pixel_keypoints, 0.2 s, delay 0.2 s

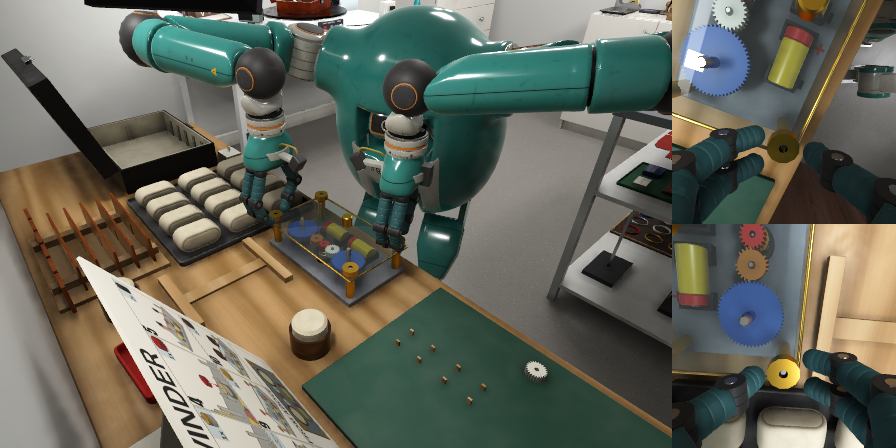R -107 -25 763, 1 82 57, -66 43 -61, 28, tips 0 -23 145, 12 22 147, -12 22 147. L 100 16 697, 2 82 58, 49 -51 71, 28, tips 0 23 145, 12 -22 146, -12 -22 146. Base. Camera 1291, -1 -82 -57

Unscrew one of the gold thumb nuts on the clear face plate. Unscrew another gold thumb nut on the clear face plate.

R432386501449478484428481519t500501500i500493500m500491500 L565416504571512485549519521t500494500i500506500m500506500 B500500500
